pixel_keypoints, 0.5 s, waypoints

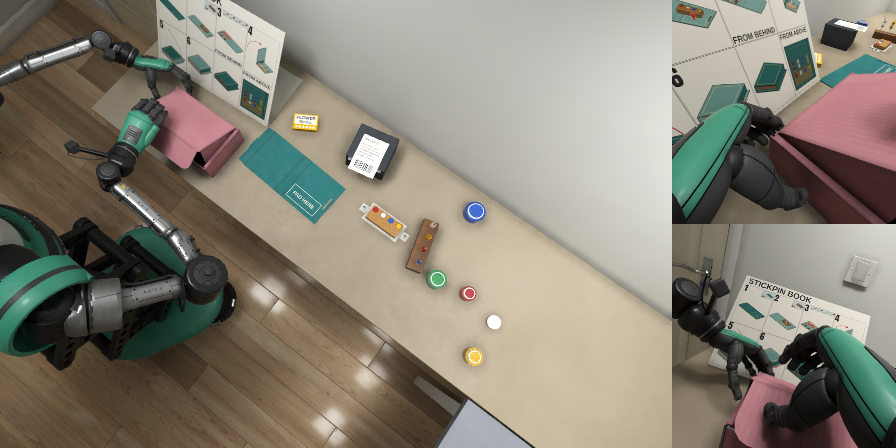R -504 -287 1095, -6 -46 88, 50 -78 -37, 51, tips 15 14 124, 21 80 126, 4 80 125, -13 80 121, -28 83 109. L -478 -379 1224, 27 76 59, -92 38 -8, 70, tips 15 -4 125, 21 -90 126, 4 -89 126, -12 -90 122, -27 -89 109. Base. Camera 1162, 0 -23 -97

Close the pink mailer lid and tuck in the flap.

R291352487304355490314316488t500499500i500500500m500500500r500500500 L318248500326316500352301500t500500500i500501499m500499500r500500500l500498500 B500500500
